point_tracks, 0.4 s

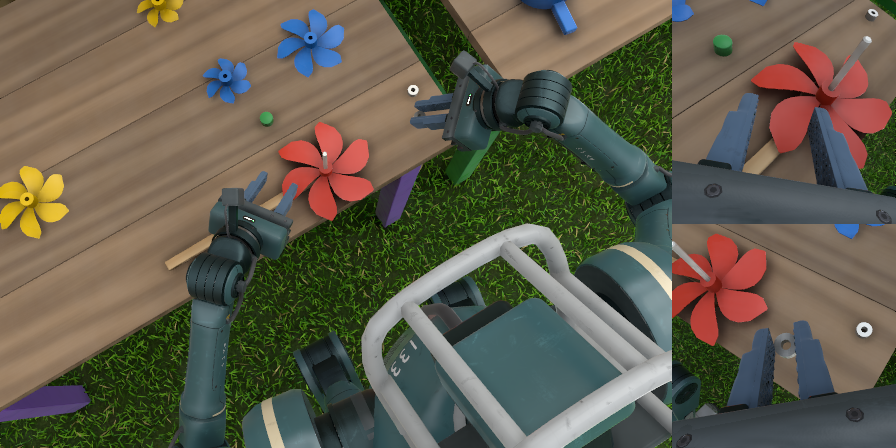R 130 -166 1057, -66 -3 75, 28 -94 21, 17. L -92 -58 1079, 33 -63 70, 92 37 -10, 40. Base. Camera 1119, 0 -22 -98
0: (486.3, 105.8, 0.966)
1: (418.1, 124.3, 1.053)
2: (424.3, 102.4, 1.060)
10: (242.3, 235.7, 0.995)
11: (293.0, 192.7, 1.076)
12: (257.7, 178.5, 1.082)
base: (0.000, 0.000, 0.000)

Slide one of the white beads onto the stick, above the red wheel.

0: (428.7, 124.2, 0.941)
1: (364.3, 141.6, 1.027)
2: (366.7, 128.9, 1.031)
10: (187.2, 244.0, 0.986)
11: (228.8, 193.5, 1.074)
12: (190.8, 188.5, 1.077)
